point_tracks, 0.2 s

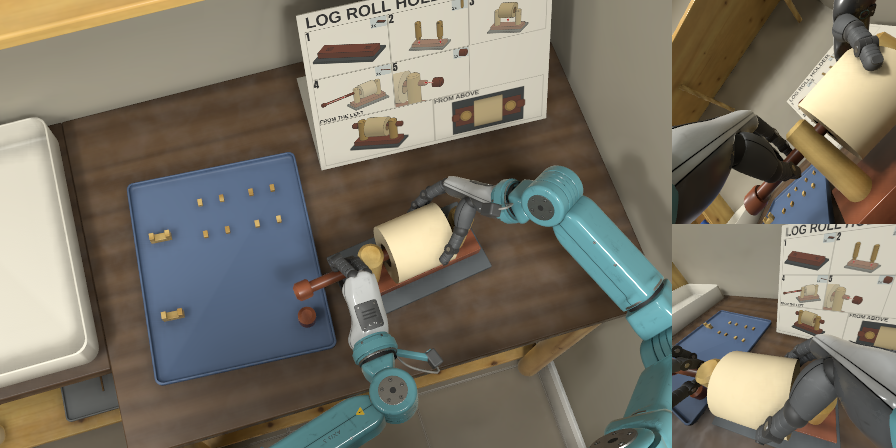R 146 10 1326, -57 66 49, -34 -73 59, 84, tips 10 -9 123, 22 90 127, 3 91 128. L 16 73 1300, -31 -37 88, 18 88 43, 11, tips 16 -31 127, 20 -58 126, 0 -56 123. Base. Camera 1370, 0 -34 -94
0: (476.9, 177.1, 1.266)
1: (441.3, 254.1, 1.295)
2: (414.4, 205.3, 1.356)
3: (0.010, -0.009, 0.123)
4: (0.022, 0.090, 0.127)
5: (0.003, 0.091, 0.128)
10: (372.6, 304.9, 1.195)
11: (347.3, 278.3, 1.307)
12: (343.8, 261.3, 1.294)
13: (0.016, -0.031, 0.127)
14: (0.020, -0.058, 0.126)
15: (0.000, -0.056, 0.123)
base: (0.000, 0.000, 0.000)

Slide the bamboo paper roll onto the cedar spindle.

0: (477.0, 176.9, 1.266)
1: (439.4, 250.3, 1.299)
2: (416.3, 208.5, 1.352)
3: (0.010, 0.004, 0.125)
4: (0.021, 0.078, 0.127)
5: (0.004, 0.083, 0.127)
10: (372.6, 306.6, 1.196)
11: (347.3, 279.9, 1.308)
12: (343.8, 262.9, 1.295)
13: (0.016, -0.030, 0.127)
14: (0.020, -0.059, 0.126)
15: (0.001, -0.057, 0.123)
